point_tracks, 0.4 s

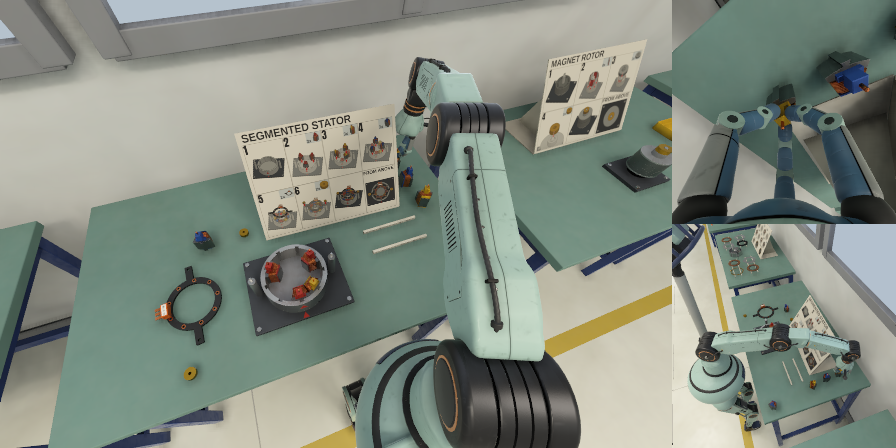R 204 -239 920, -11 58 81, -63 58 -51, 10, tips 0 -14 147, 9 5 146, -13 9 146. Base. Camera 698, 0 -56 -83
0: (408.5, 118.8, 0.824)
1: (399.1, 148.8, 0.928)
2: (394.4, 153.0, 0.912)
3: (0.000, -0.014, 0.147)
4: (0.009, 0.005, 0.146)
5: (-0.013, 0.009, 0.146)
base: (0.000, 0.000, 0.000)

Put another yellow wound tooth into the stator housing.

0: (409.2, 116.2, 0.816)
1: (398.8, 147.5, 0.918)
2: (395.6, 150.2, 0.908)
3: (0.000, -0.004, 0.142)
4: (-0.003, -0.002, 0.139)
5: (-0.001, -0.001, 0.139)
